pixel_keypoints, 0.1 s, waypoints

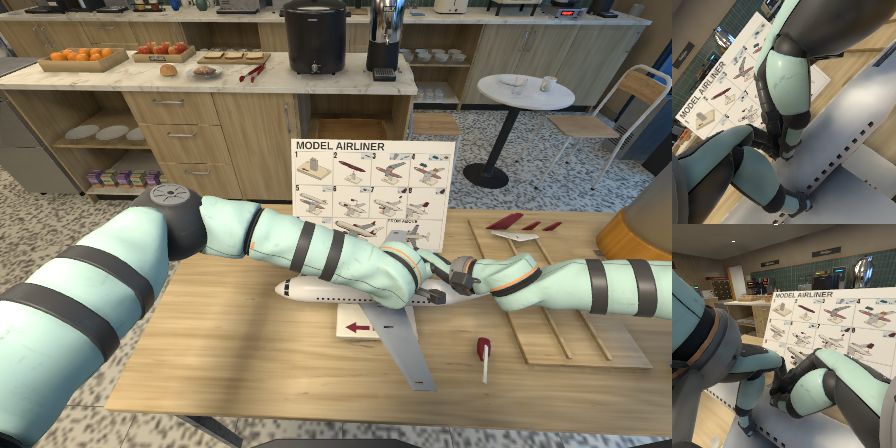R 114 107 553, -74 54 41, -14 -71 70, 0, tips 12 34 104, 18 40 105, 4 41 105. L 89 131 583, -2 72 69, -3 69 -73, 50, tips 12 -6 104, 17 -69 105, 3 -69 105. Base. Head 0 42. Camera 631, 0 -70 -71

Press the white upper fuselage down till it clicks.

R610541518558593516555581515t501504499i500500500m500500500 L551535501543610512541577490t502471495i500517497m500508498 B500500500 E502496
